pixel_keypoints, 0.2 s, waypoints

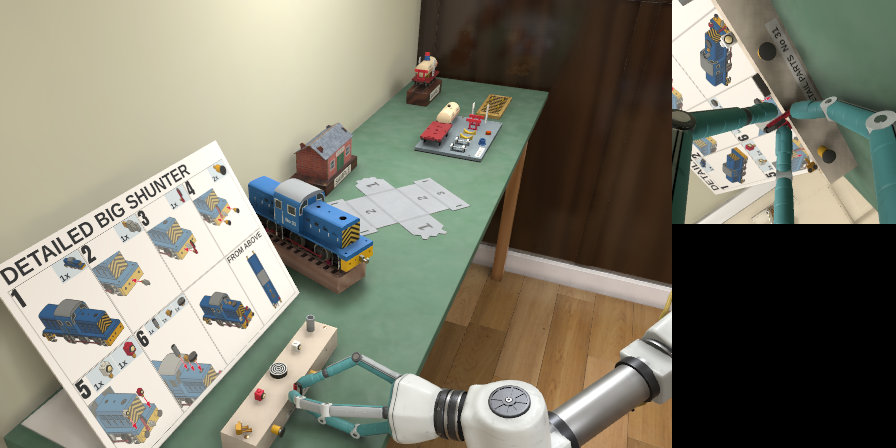R -47 238 835, -88 2 48, -24 84 -48, 14, tips 0 -13 200, 12 6 200, -12 7 200. Base. Camera 676, 1 -86 -51

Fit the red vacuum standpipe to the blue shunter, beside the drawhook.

R543767500468737498463765502t500505500i500500500m505497500 B500500500
